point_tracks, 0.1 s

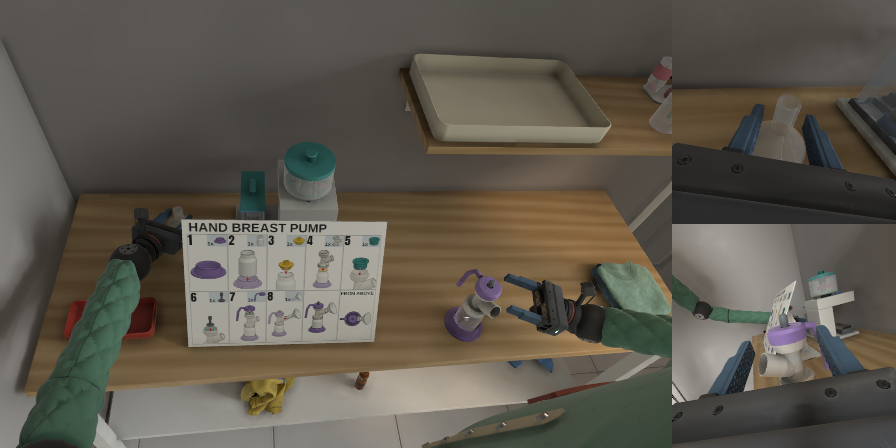R 390 155 1040, -93 -34 -15, 17 -74 65, 73. L -405 -19 1207, 23 -51 83, 95 29 -8, 46. Base. Camera 1014, 12 -63 -77
0: (557.5, 310.2, 1.058)
1: (512.9, 311.2, 1.009)
2: (509.7, 276.1, 1.070)
10: (151.5, 241.0, 1.108)
11: (189.2, 219.5, 1.205)
12: (165.4, 212.1, 1.210)
base: (0.000, 0.000, 0.000)

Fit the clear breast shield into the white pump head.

0: (557.3, 310.2, 1.058)
1: (512.7, 311.2, 1.010)
2: (509.5, 276.1, 1.070)
10: (151.7, 241.0, 1.108)
11: (182.1, 217.2, 1.207)
12: (172.7, 214.3, 1.209)
